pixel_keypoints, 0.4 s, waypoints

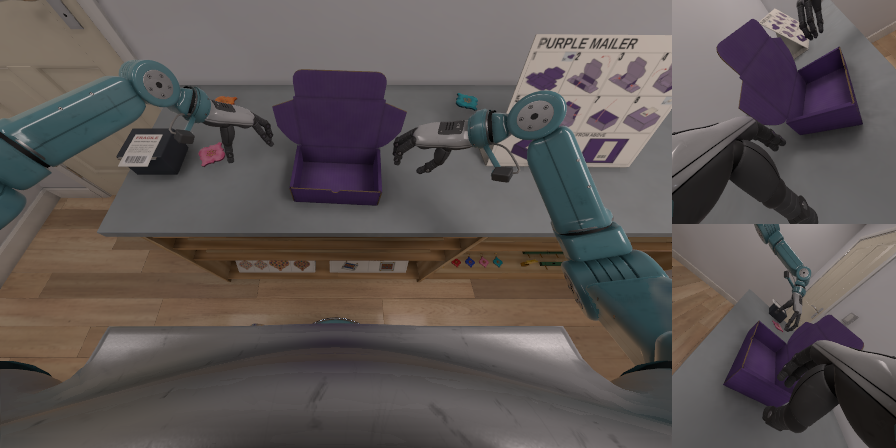R 171 -138 517, -20 31 93, -91 -41 -6, 41, tips 15 19 124, 21 75 126, 4 75 125. L -218 -192 573, 0 45 89, -82 51 -25, 94, tips 15 9 124, 21 -100 126, 4 -102 126. Base. Head 0 63. Camera 1280, 0 -45 -89

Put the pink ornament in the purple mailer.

R626374465593429480573403473t500500500i500500500m500500500 L373320537382403520409364540t500500500i500498499m500500500 B500500500
